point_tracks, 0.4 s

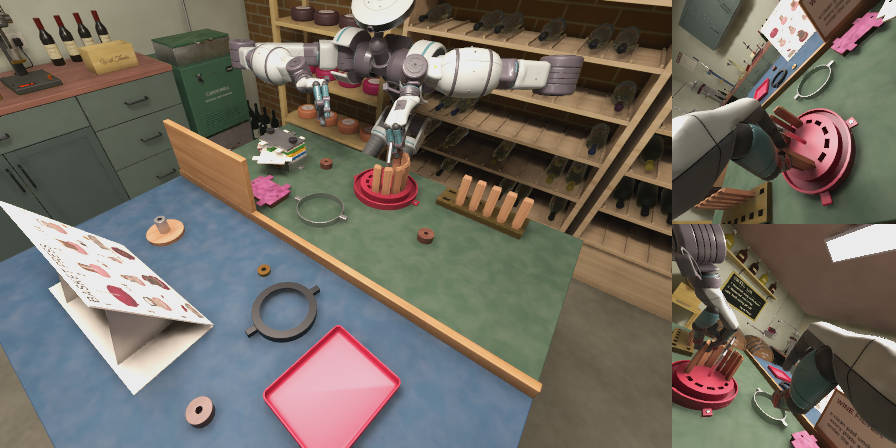R -39 -358 1083, 22 97 -2, 23 -7 -97, 24, tips 21 27 153, 22 89 154, 8 54 93. L 207 -239 1065, 16 86 49, 50 -50 71, 0, tips 22 -47 152, 25 -71 155, 9 -55 79. Base. Camera 660, 1 -74 -67
0: (315.6, 81.7, 1.085)
1: (322.3, 118.8, 1.104)
2: (324.8, 113.6, 1.061)
3: (0.021, 0.027, 0.153)
4: (0.022, 0.089, 0.154)
5: (0.008, 0.054, 0.093)
10: (395.0, 113.5, 1.006)
11: (398.8, 149.7, 1.072)
12: (396.6, 151.8, 1.058)
13: (0.022, -0.047, 0.152)
14: (0.025, -0.071, 0.155)
15: (0.009, -0.055, 0.079)
base: (0.000, 0.000, 0.000)

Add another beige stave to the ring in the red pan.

0: (315.6, 81.7, 1.085)
1: (322.3, 118.8, 1.103)
2: (324.8, 113.7, 1.061)
3: (0.022, 0.027, 0.153)
4: (0.022, 0.089, 0.155)
10: (394.7, 115.8, 1.011)
11: (398.4, 151.7, 1.077)
12: (396.2, 153.7, 1.063)
13: (0.027, -0.078, 0.138)
14: (0.031, -0.038, 0.139)
